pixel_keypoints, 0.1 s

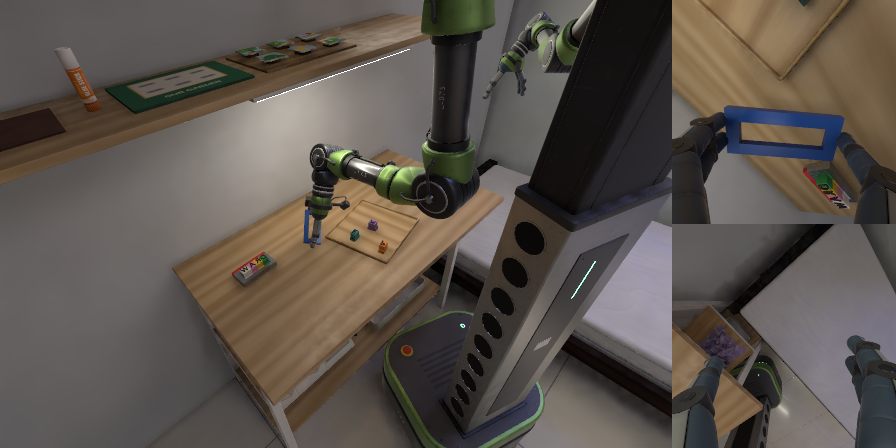R 666 -519 1334, 6 73 68, 99 -15 7, 126, tips 0 -75 146, 12 74 147, -12 74 147. L -69 4 1036, -22 54 82, 1 84 -55, 114, tips 0 65 145, 12 -66 147, -12 -66 147. Base. Camera 757, -6 -76 -65

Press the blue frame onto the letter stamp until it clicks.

R675256501648307501683301500 L441483468432546459452505464t500485502i500514503m500513503 B500500500
